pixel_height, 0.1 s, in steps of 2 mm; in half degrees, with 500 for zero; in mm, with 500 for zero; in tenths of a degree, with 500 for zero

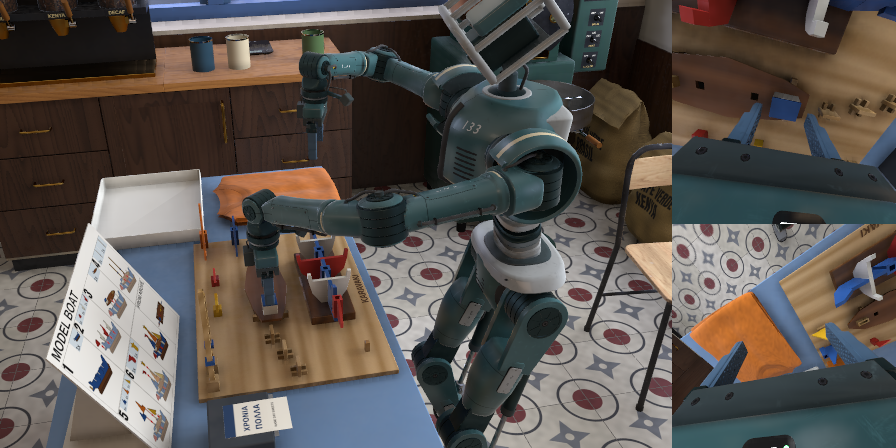R -60 694 1607, -1 100 -1, -11 -1 -99, 110. L -160 865 1209, 1 100 0, 19 0 -98, 60. Base. Camera 1809, -1 50 87, 100 1 0

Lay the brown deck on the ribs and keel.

R315144557 L267291469 B500500500
